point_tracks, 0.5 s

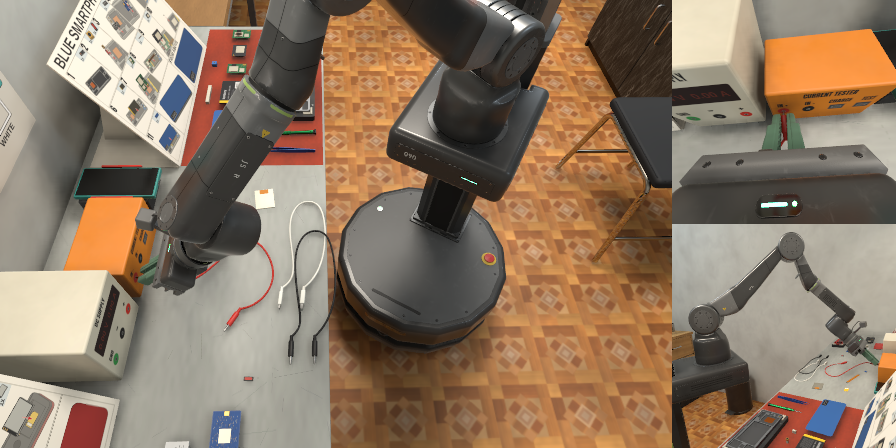R -324 87 770, -75 37 54, -2 -84 55, 8. Base. Camera 751, 2 -55 -83
0: (186.9, 250.0, 0.705)
1: (145.1, 280.9, 0.763)
2: (148.5, 266.3, 0.778)
base: (0.000, 0.000, 0.000)

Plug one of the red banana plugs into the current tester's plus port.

0: (181.7, 249.5, 0.705)
1: (140.5, 278.4, 0.764)
2: (143.0, 268.0, 0.775)
